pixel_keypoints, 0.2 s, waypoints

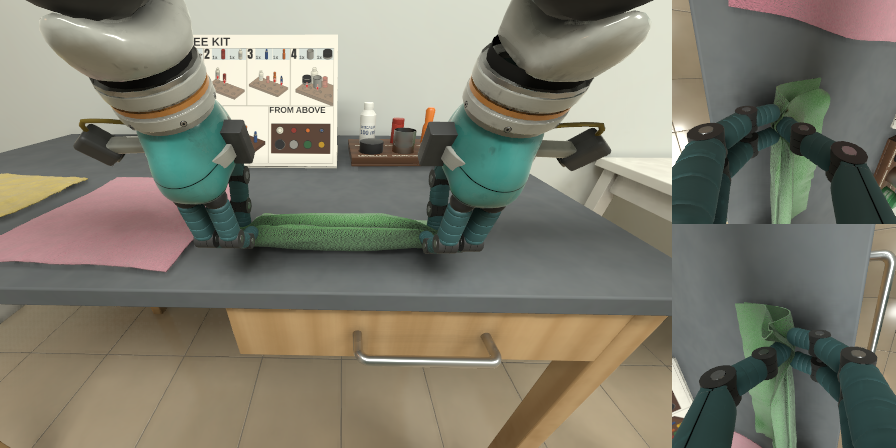R 113 2 297, 1 53 85, -2 85 -53, 0, tips 0 -2 144, 12 11 147, -12 12 145. L -108 -3 301, 1 51 86, 2 -86 51, 0, tips 0 2 144, 12 -12 146, -12 -11 145. Base. Head 0 32. Camera 1061, 0 -85 -52

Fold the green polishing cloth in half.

R656413444599510475601534478t500520487i500479490m500486493 L346411444404504474401528477t500480488i500517492m500516493 B500500500
